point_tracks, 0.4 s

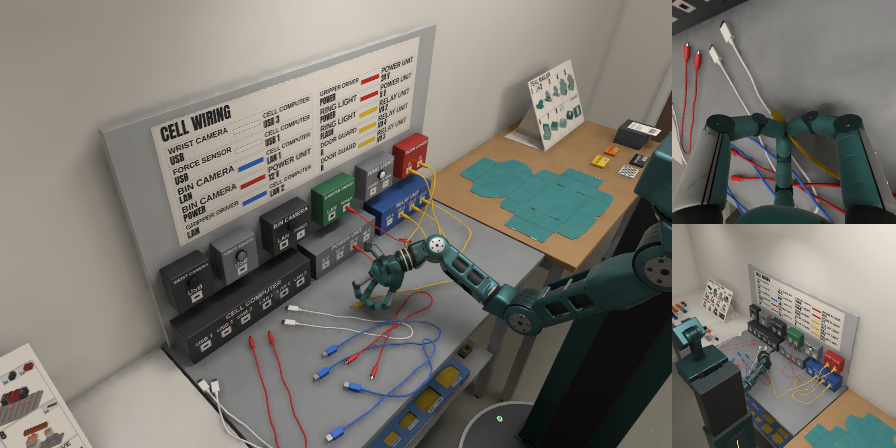R 73 209 1275, -55 73 40, 80 34 49, 4, tips 0 -9 135, 10 6 136, -10 6 136. Base. Camera 976, 1 -79 -61
0: (388.5, 269.8, 1.227)
1: (358.5, 299.4, 1.269)
2: (365.5, 301.7, 1.281)
3: (0.000, -0.009, 0.135)
4: (0.010, 0.006, 0.136)
5: (-0.010, 0.006, 0.136)
base: (0.000, 0.000, 0.000)

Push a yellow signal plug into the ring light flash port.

0: (388.7, 267.7, 1.223)
1: (359.2, 297.7, 1.266)
2: (365.0, 299.6, 1.275)
3: (0.000, -0.001, 0.130)
4: (-0.003, -0.002, 0.126)
5: (0.003, -0.002, 0.127)
